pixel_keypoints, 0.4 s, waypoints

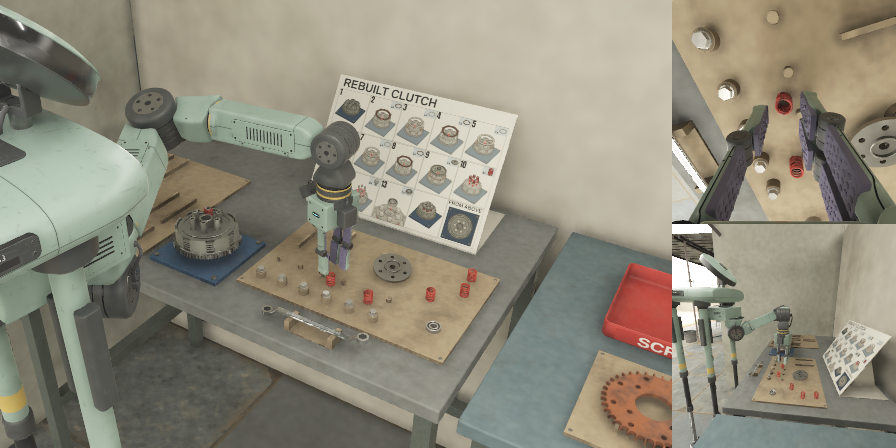R -8 71 1394, -3 85 53, 74 -34 58, 28. Base. Camera 856, 3 -85 -53

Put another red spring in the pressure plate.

R495487508485573508504559507 B500500500
